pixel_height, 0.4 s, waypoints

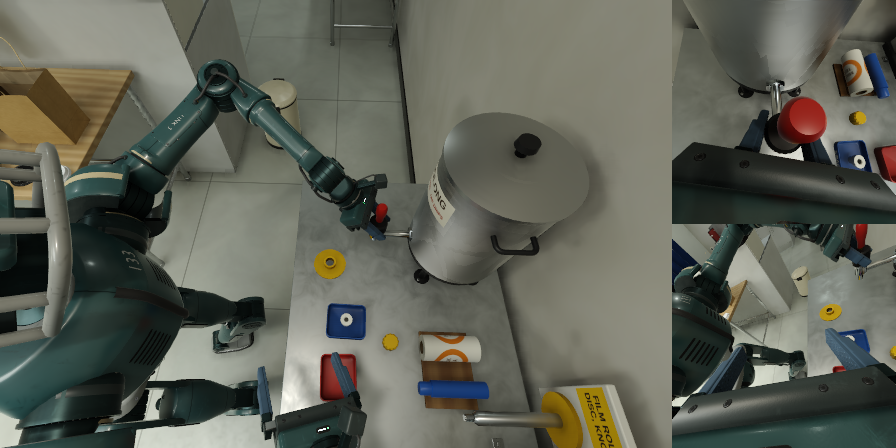R -50 547 39, -33 46 82, 93 30 21, 110. L 121 678 368, 64 74 -19, -29 0 -96, 43. Base. Camera 839, 1 87 48, 100 -1 0

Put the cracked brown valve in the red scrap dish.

R300368292 L381223162499422500490 B500500500
